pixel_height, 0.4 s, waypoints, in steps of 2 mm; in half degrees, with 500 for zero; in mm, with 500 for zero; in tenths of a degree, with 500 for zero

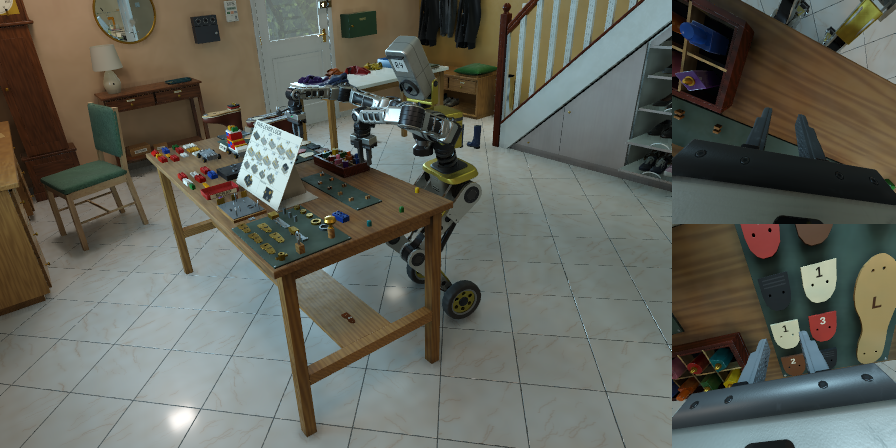R -242 688 2355, 1 100 0, -55 0 84, 42. L 68 714 1994, 4 99 11, 70 5 -71, 34. Base. Camera 1609, -4 45 89, 100 8 0

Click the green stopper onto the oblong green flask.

R298136460 L378174440506484493500 B500500500
